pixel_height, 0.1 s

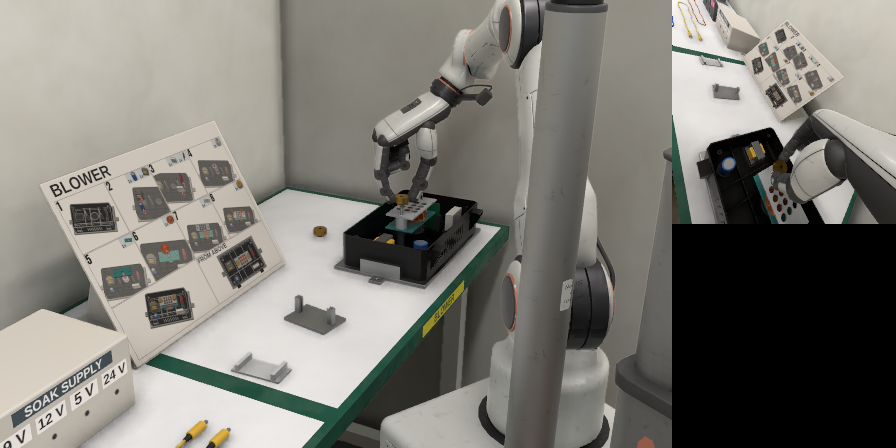R 125 503 1418, 0 100 0, -99 0 -12, 8, tips 21 47 176, 22 88 177, 10 64 89, -15 60 80, -31 59 72. Camera 632, 0 37 93, 100 0 0

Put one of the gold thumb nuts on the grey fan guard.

R401193127500500500492t501510497i502491498m500500500r500500501l501500500
